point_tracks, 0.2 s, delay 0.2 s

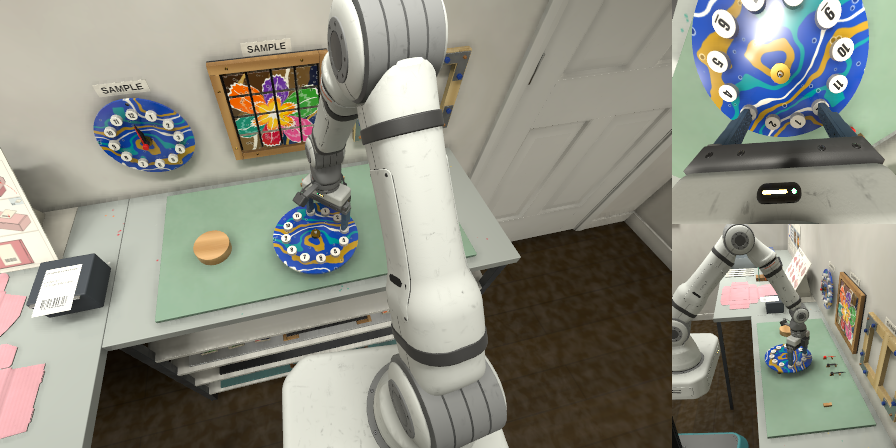R -23 -20 863, 0 60 80, -84 -43 32, 96. Base. Head -7 53. Camera 747, 0 -60 -80
0: (325.1, 183.3, 0.767)
1: (345.1, 225.0, 0.844)
2: (308.0, 206.0, 0.882)
base: (0.000, 0.000, 0.000)
head: (-0.118, 0.930)

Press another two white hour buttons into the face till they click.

0: (307.7, 186.2, 0.697)
1: (331.2, 231.2, 0.774)
2: (291.5, 210.3, 0.812)
head: (-0.117, 0.929)
